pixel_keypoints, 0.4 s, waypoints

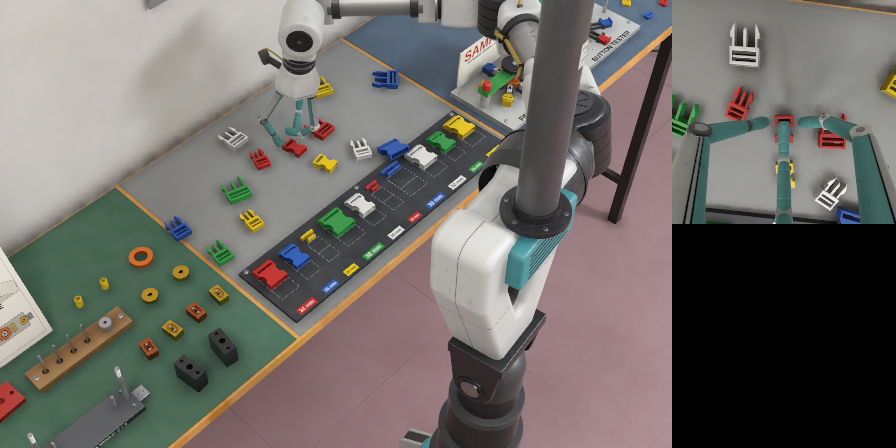R -84 -171 1903, -8 59 80, 92 -26 29, 36, tips 0 -29 199, 25 15 200, 14 -8 183. Camera 1362, -1 -65 -76

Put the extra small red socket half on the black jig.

R461321509t500500500i500500500m500500500
